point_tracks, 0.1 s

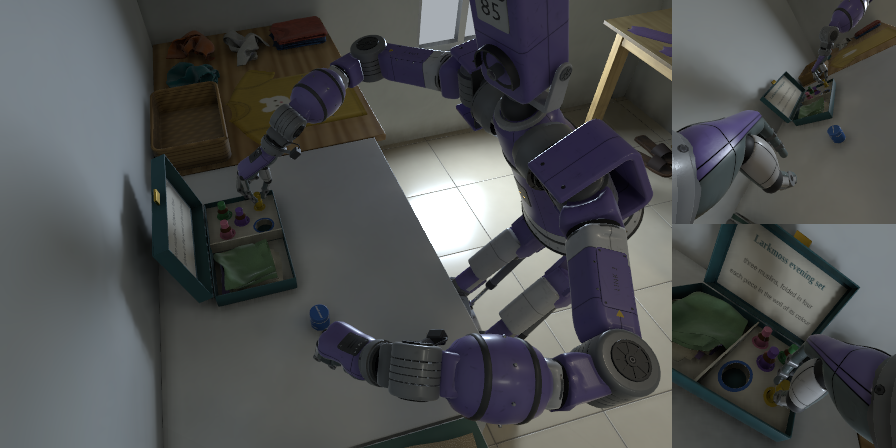R -207 -75 1339, 3 73 69, -96 20 -17, 10, tips 14 34 124, 24 56 126, 6 61 125, -10 43 56. L 5 230 865, -15 55 82, 76 60 -26, 13, tips 15 -27 124, 15 -67 126, 6 -44 74, -10 -40 66. Base. Camera 971, -5 -69 -72
0: (250.0, 157.8, 1.256)
1: (262.2, 193.7, 1.341)
2: (251.2, 195.9, 1.336)
3: (0.014, 0.034, 0.124)
4: (0.024, 0.056, 0.126)
5: (0.006, 0.061, 0.125)
6: (-0.010, 0.043, 0.056)
10: (350.7, 331.3, 0.766)
11: (345.6, 364.5, 0.860)
12: (330.7, 351.4, 0.869)
13: (0.015, -0.027, 0.124)
14: (0.015, -0.067, 0.126)
15: (0.006, -0.044, 0.074)
16: (-0.010, -0.040, 0.066)
base: (0.000, 0.000, 0.000)

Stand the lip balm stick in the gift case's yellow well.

0: (250.2, 158.8, 1.258)
1: (260.6, 194.9, 1.343)
2: (253.2, 196.4, 1.339)
3: (0.017, 0.049, 0.119)
4: (0.022, 0.047, 0.123)
5: (0.006, 0.053, 0.122)
10: (350.8, 331.2, 0.766)
11: (345.7, 364.5, 0.860)
12: (330.7, 351.3, 0.869)
15: (0.006, -0.044, 0.073)
